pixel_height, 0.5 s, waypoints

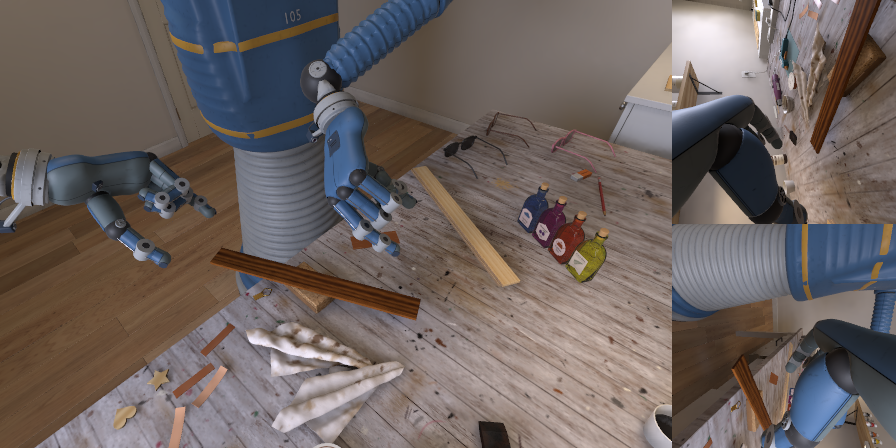R -311 459 503, 74 62 -28, 35 0 94, 74, tips 26 6 198, 27 143 199, 11 70 119, -18 64 106. L 99 461 513, 74 61 -28, 35 0 94, 74, tips 26 -7 198, 26 -143 200, 11 -70 120, -18 -65 106. Camera 623, -3 67 74, 100 4 0

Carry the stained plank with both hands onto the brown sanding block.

R182229164500500500501t500500500i500500500m500500499r500500500 L397219164500500500499t500500500i500500500m500500500r500500500
